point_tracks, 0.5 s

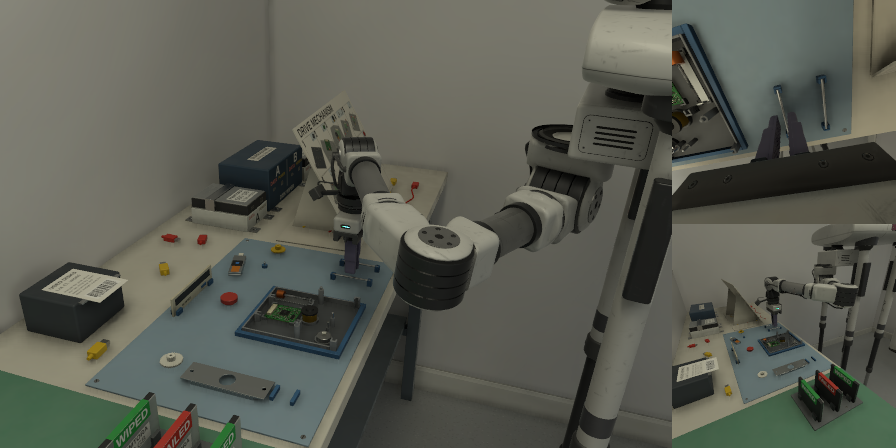R 31 79 1131, -3 91 42, 31 -39 87, 12. Base. Camera 584, 3 -91 -42
0: (353.8, 207.3, 1.080)
1: (348.6, 267.3, 1.117)
2: (353.3, 260.0, 1.145)
base: (0.000, 0.000, 0.000)

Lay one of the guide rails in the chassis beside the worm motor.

0: (353.2, 216.8, 1.089)
1: (348.1, 276.0, 1.125)
2: (352.9, 268.5, 1.153)
